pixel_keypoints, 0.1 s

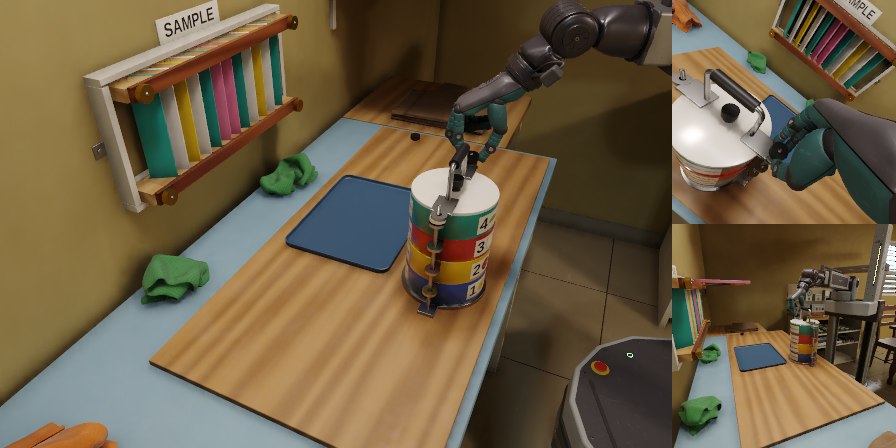R 227 -118 872, -1 89 46, -95 -15 27, 17, tips 13 31 121, 25 63 123, 6 62 122, -9 30 73, -17 30 63. Base. Camera 640, -2 -81 -58

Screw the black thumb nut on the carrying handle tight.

R650286494639396498629391502t504510497i498492498m500496499r500499496l501500496 B500500500
